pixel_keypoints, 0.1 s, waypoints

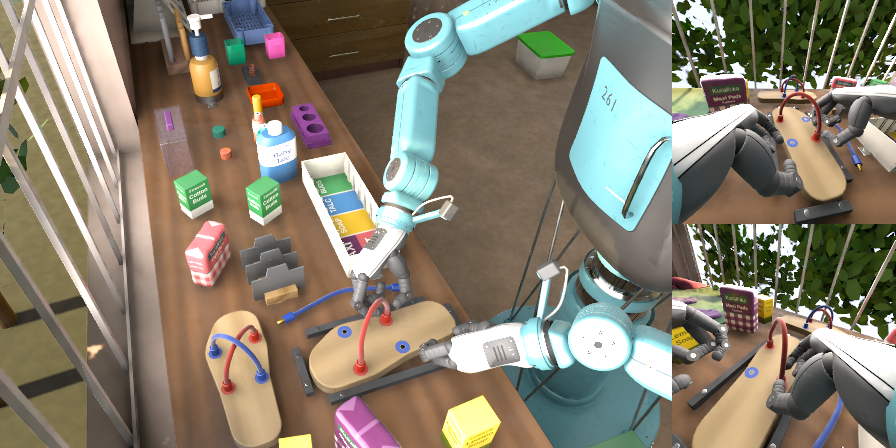R 82 142 810, 24 95 20, -88 30 -37, 11, tips 18 29 107, 17 66 108, 6 44 74. L 158 170 761, -33 8 94, 88 -33 34, 18, tips 17 -24 106, 17 -69 108, 7 -44 74. Base. Camera 707, 0 -72 -69

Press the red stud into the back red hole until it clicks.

R532528496556630496543638500t500505500i501495500m500500500 L654686501613661499595674501t501500500i500501500m500500499 B500500500
